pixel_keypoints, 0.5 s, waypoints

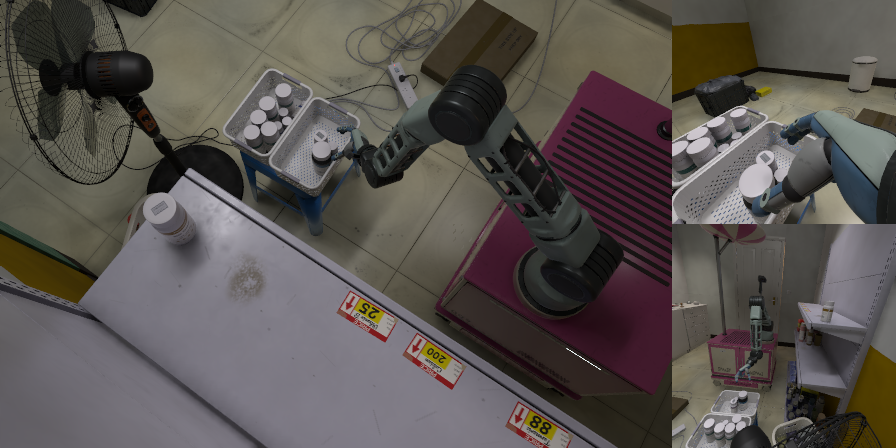R 7 -227 1551, -69 7 72, 23 -93 30, 73, tips 13 -4 105, 20 82 105, 6 82 105, -8 34 55, -18 33 50. Camera 2000, -3 -31 -95

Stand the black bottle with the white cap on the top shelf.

R516383541484406543494370539t500500500i500500500m500500500r499500500l500500500
